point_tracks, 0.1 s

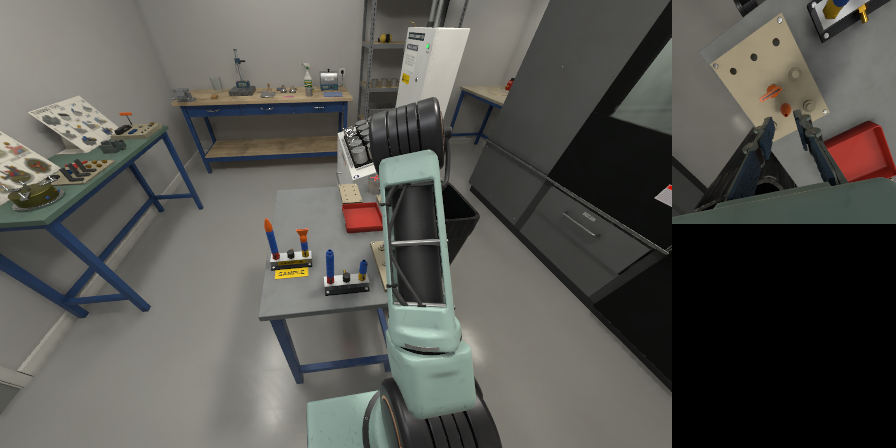R 233 39 814, 0 75 66, -99 -10 11, 36. Base. Camera 663, 0 -75 -67
0: (406.4, 207.3, 0.735)
1: (407.3, 234.6, 0.811)
2: (391.6, 233.0, 0.817)
base: (0.000, 0.000, 0.000)

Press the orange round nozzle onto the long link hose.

0: (405.3, 209.7, 0.742)
1: (406.6, 236.4, 0.818)
2: (391.0, 234.8, 0.825)
